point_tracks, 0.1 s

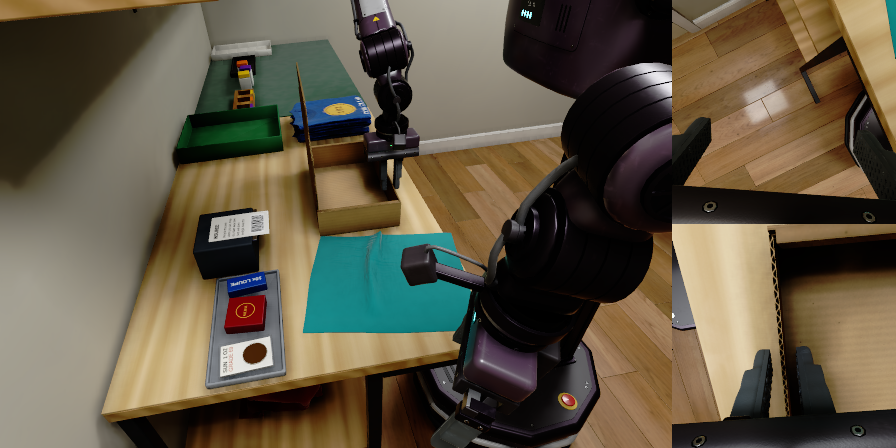R 123 -93 903, 6 79 61, -99 13 -8, 18. L 123 162 406, -17 71 68, 38 -59 71, 110. Base. Camera 548, -6 -78 -62
0: (390.3, 133.3, 0.830)
1: (397.1, 181.2, 0.904)
2: (380.7, 183.3, 0.901)
10: (510.1, 316.9, 0.324)
11: (464.6, 331.7, 0.452)
12: (443.6, 444.4, 0.360)
base: (0.000, 0.000, 0.000)

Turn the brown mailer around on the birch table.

0: (390.4, 133.6, 0.829)
1: (400.5, 181.1, 0.905)
2: (377.4, 184.0, 0.901)
10: (510.0, 318.1, 0.324)
11: (464.4, 332.5, 0.452)
12: (443.3, 445.7, 0.359)
